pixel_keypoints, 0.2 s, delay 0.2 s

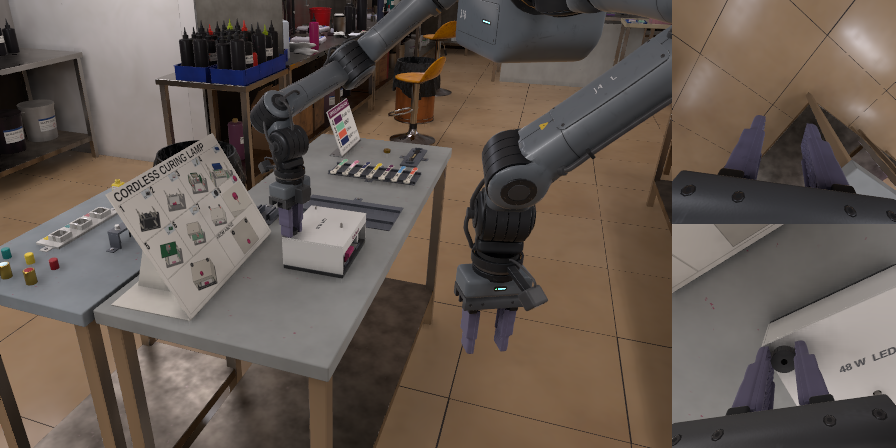R -104 11 1321, 0 90 44, 55 -37 75, 25. L 222 174 843, 0 90 44, -99 5 -11, 40. Base. Camera 693, 0 -90 -44

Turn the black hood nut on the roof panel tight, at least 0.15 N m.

R454434500448506512464505487 L657569500627674500666670500 B500500500
